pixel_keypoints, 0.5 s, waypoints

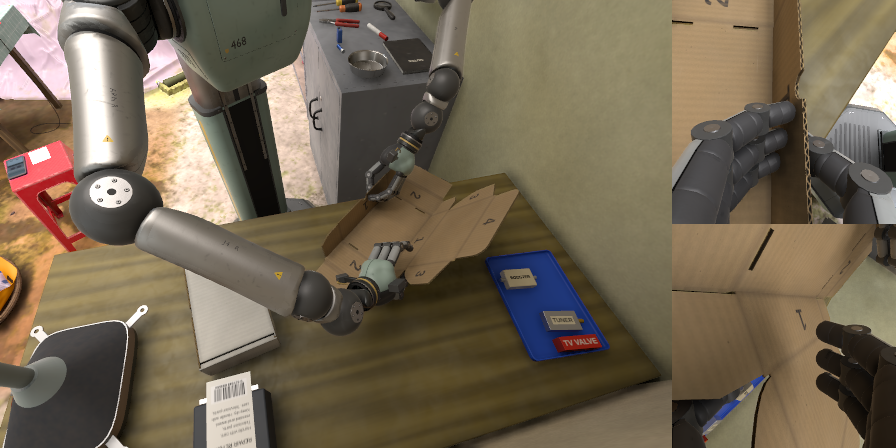R 148 90 679, 60 -25 76, -21 -97 -15, 50, tips 0 -35 145, 23 33 147, 0 33 147, -23 33 147. L 105 -78 819, -51 80 32, -73 -60 31, 0, tips 0 12 144, 23 -1 145, 0 -4 146, -23 -8 145. Base. Camera 674, 2 -56 -82

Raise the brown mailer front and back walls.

R525588473553596482550543494t500495500i500505500m500505500r500505500 L562401507533454507539460507t500479489i500501500m500512495r500515494 B500500500
